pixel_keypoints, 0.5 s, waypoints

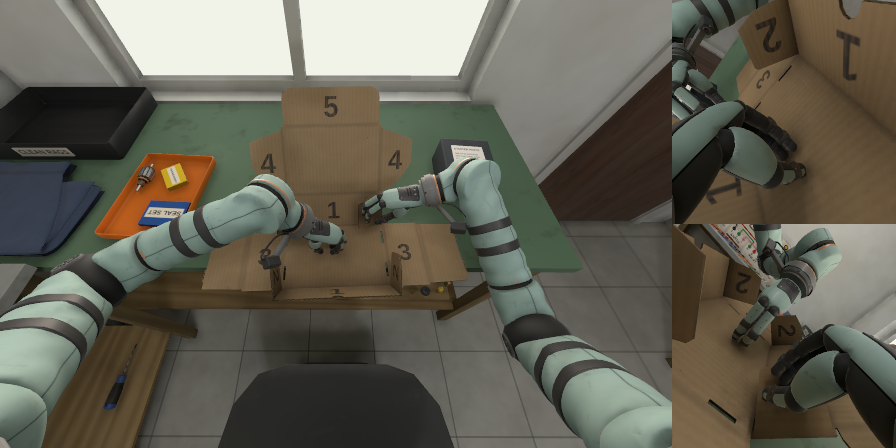R 83 -10 540, -45 47 76, -89 -23 -39, 13, tips 13 27 105, 18 52 105, 4 52 105. L -20 56 536, -5 47 88, -99 7 -10, 14, tips 13 -26 105, 17 -52 105, 3 -52 105. Base. Head 0 45. Camera 1262, 0 -52 -85

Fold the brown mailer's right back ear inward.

R564442535536492531522486527t500500500i500500500m500502500 L491501514480540510498538512t499501500i501489502 B500500500
